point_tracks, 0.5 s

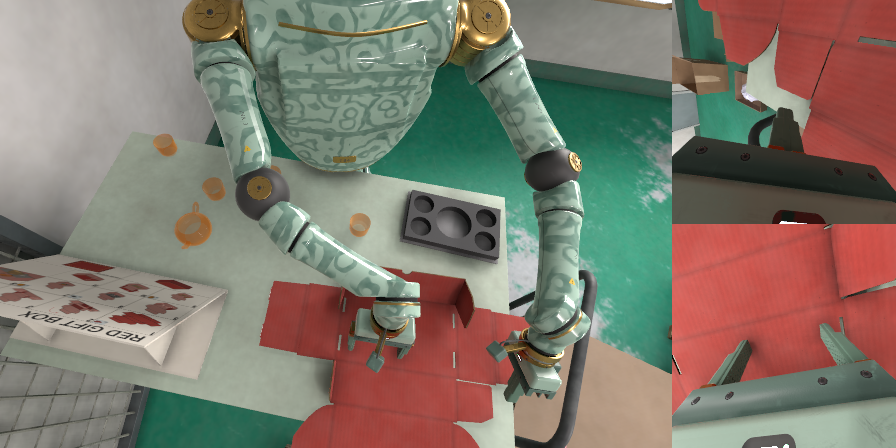R 86 268 712, -8 67 73, -99 -15 3, 96. L 352 342 661, -11 87 48, 9 -48 88, 0. Base. Camera 771, 4 -43 -90
0: (385.4, 321.9, 0.624)
1: (401.5, 351.6, 0.710)
2: (348.2, 342.6, 0.714)
10: (534.4, 353.0, 0.603)
11: (508.8, 389.0, 0.670)
12: (512.5, 398.2, 0.653)
base: (0.000, 0.000, 0.000)

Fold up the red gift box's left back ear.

0: (384.2, 323.2, 0.633)
1: (400.4, 352.0, 0.720)
2: (347.8, 343.4, 0.724)
10: (522.8, 353.3, 0.633)
11: (499.3, 387.7, 0.700)
12: (502.6, 396.5, 0.682)
